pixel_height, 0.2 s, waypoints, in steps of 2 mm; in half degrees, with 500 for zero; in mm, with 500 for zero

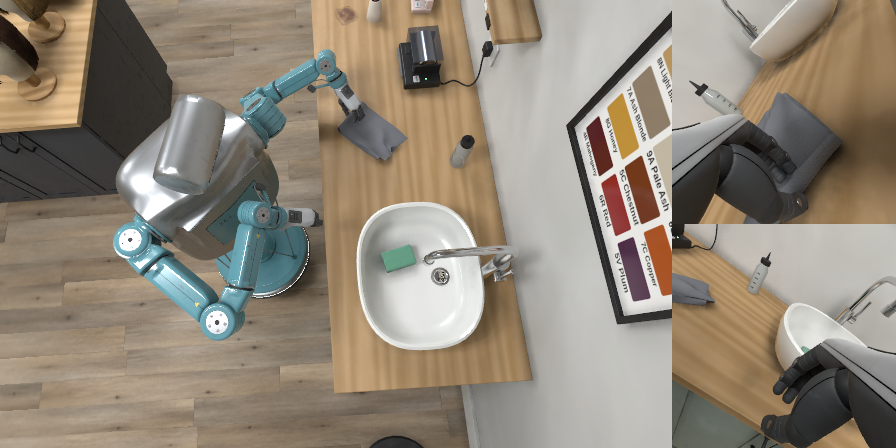R -137 1214 387, 3 99 14, 100 -2 -1, 25, tips 15 26 124, 21 66 125, 4 67 125. L 7 1362 831, 10 99 -7, -72 12 68, 22, tips 15 -24 125, 21 -61 126, 4 -62 125. Camera 2260, -4 95 30, 100 4 0

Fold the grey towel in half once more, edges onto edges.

R305220523500500500501t500500500i500500500m500500500 L352117448497500497489t500494500i500507500m500505500
